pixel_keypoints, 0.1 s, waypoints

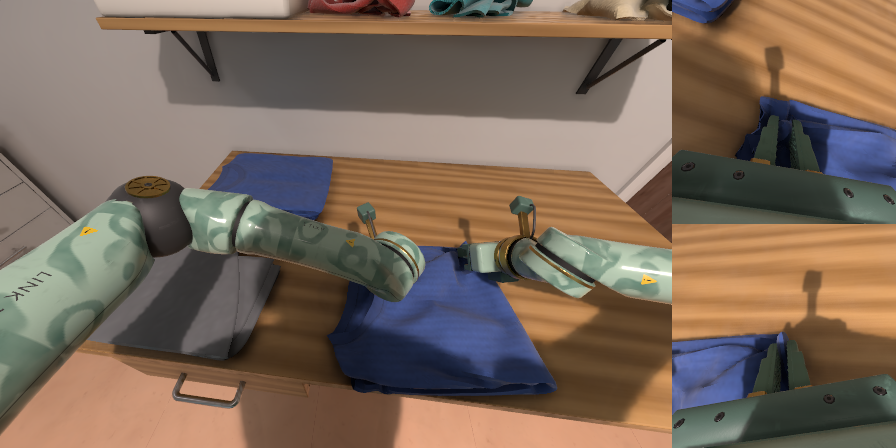R 284 60 524, -7 6 100, 99 -8 7, 10. L 76 70 531, 3 7 100, 100 -4 -3, 15. Base. Head 0 45. Camera 1206, 0 -71 -70

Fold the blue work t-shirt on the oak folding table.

R673547502624541502634539501 L546555507543548506532549505 B500500500 E497498
